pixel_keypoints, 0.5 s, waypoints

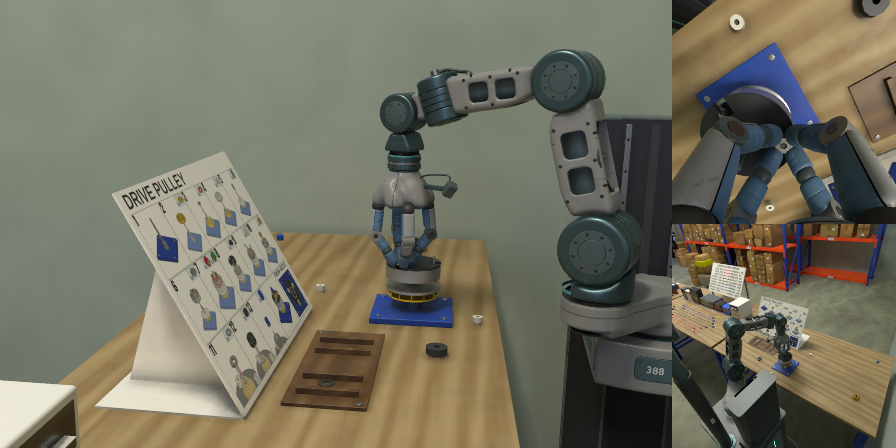R 121 59 1444, 0 98 21, -99 2 -10, 12, tips 0 -16 157, 15 0 157, 0 15 158, -15 0 157. Base. Camera 473, 1 -98 -21

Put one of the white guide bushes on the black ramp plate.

R566450500575546500554547500t500496500i504500500m500504500r496500500 B500500500
